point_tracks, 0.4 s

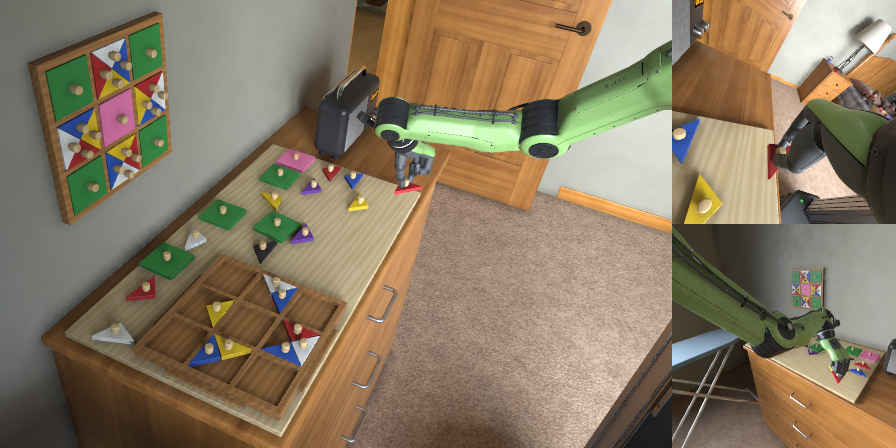R 163 -102 1334, -9 77 63, 75 -37 55, 4, tips 15 32 124, 16 58 125, 6 44 72, -10 40 64. Base. Camera 802, 11 -78 -61
0: (415.3, 133.0, 1.258)
1: (402.5, 180.2, 1.327)
2: (409.6, 176.9, 1.340)
3: (0.015, 0.032, 0.124)
4: (0.016, 0.058, 0.125)
5: (0.006, 0.044, 0.072)
6: (-0.010, 0.040, 0.064)
base: (0.000, 0.000, 0.000)

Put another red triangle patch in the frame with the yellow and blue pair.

0: (414.2, 133.4, 1.257)
1: (402.1, 180.4, 1.327)
2: (408.1, 177.6, 1.338)
3: (0.015, 0.035, 0.124)
4: (0.016, 0.056, 0.125)
base: (0.018, 0.001, 0.124)
